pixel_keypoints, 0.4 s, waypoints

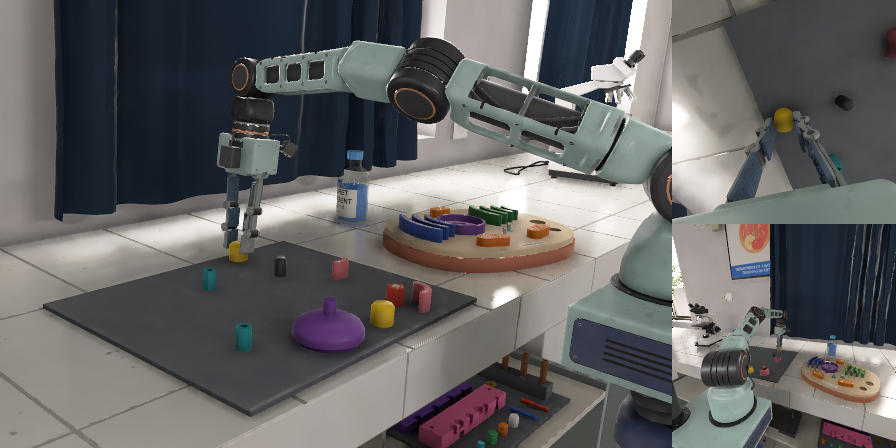R -172 26 1250, -12 98 17, 76 21 -62, 31. Base. Camera 400, 5 -97 -25

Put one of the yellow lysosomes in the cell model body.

R427379506412476504428482508 B500500500
